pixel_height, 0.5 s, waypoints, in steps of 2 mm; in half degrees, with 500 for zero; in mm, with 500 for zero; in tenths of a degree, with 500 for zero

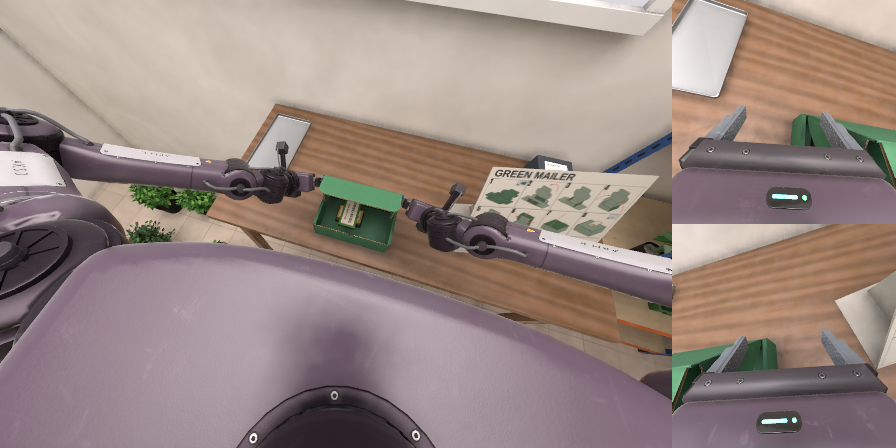R 255 587 326, 11 71 70, 93 17 -32, 107. L -92 588 431, 28 71 64, 96 -16 -25, 107. Base. Camera 1558, 0 91 41, 100 0 0

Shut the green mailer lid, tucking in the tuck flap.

R411222465485495504503 L306194464485505504503 B500500500
